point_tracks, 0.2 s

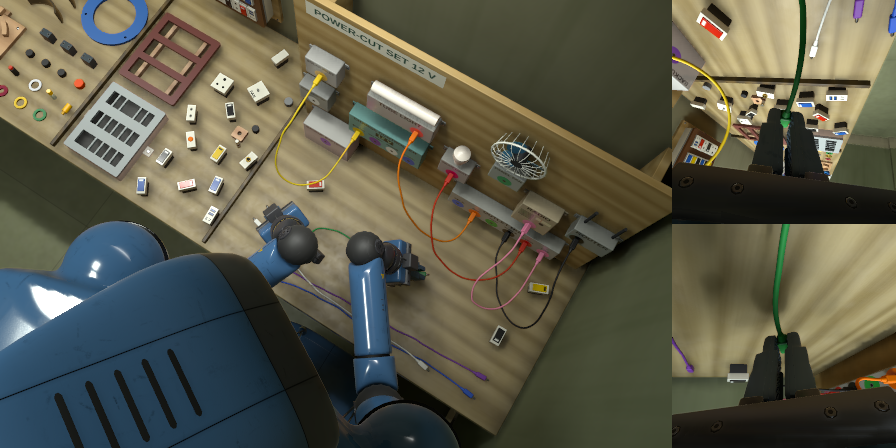R 189 113 1489, 58 28 76, 7 -95 29, 10. L -138 -23 1403, -30 -28 91, -79 61 -7, 10. Base. Camera 1530, -1 -27 -96
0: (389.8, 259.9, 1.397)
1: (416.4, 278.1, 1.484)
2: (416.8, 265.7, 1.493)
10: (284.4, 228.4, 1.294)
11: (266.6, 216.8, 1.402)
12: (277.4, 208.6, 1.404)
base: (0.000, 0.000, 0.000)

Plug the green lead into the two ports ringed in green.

0: (396.6, 265.6, 1.385)
1: (423.5, 280.2, 1.474)
2: (423.2, 271.7, 1.480)
10: (293.6, 231.4, 1.270)
11: (282.5, 214.5, 1.380)
12: (290.6, 209.9, 1.380)
